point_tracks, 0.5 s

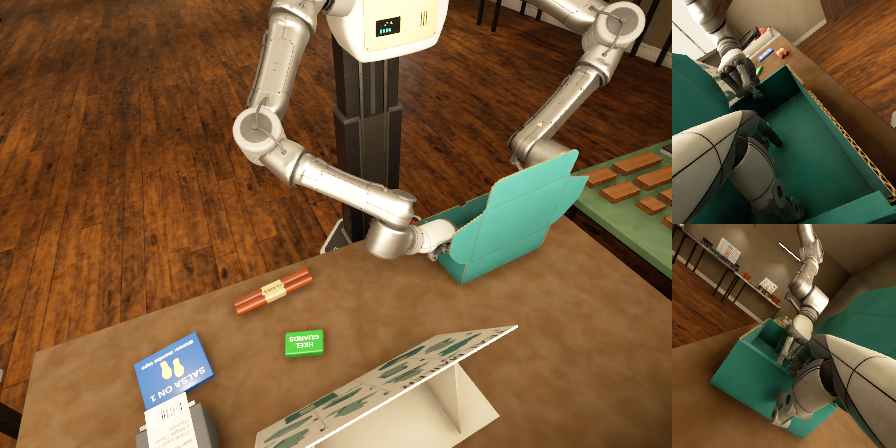R 274 65 970, 44 53 72, 80 -59 -5, 3, tips 18 37 120, 19 62 122, 7 50 67, -11 46 61. L 427 26 1041, 8 72 69, 85 -41 33, 57, tips 10 -1 134, 15 -101 135, 7 -47 79, -11 -44 70. Base. Camera 1595, -8 -71 -70
0: (432.2, 223.3, 0.883)
1: (440.8, 251.6, 0.970)
2: (448.3, 246.1, 0.969)
3: (0.018, 0.037, 0.120)
4: (0.019, 0.062, 0.122)
5: (0.007, 0.050, 0.067)
6: (-0.011, 0.046, 0.061)
10: (503.8, 198.5, 0.959)
11: (504.1, 226.9, 1.054)
12: (483.6, 238.8, 1.028)
13: (0.010, -0.001, 0.134)
14: (0.015, -0.101, 0.135)
15: (0.007, -0.047, 0.079)
16: (-0.011, -0.044, 0.070)
base: (0.000, 0.000, 0.000)

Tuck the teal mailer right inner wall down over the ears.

0: (434.1, 224.4, 0.884)
1: (441.6, 252.1, 0.973)
2: (449.9, 246.1, 0.972)
3: (0.018, 0.036, 0.120)
4: (0.019, 0.064, 0.122)
5: (0.007, 0.050, 0.068)
6: (-0.011, 0.047, 0.061)
10: (505.8, 195.9, 0.956)
11: (504.7, 224.6, 1.052)
12: (484.7, 236.3, 1.025)
13: (0.011, -0.002, 0.134)
14: (0.016, -0.101, 0.135)
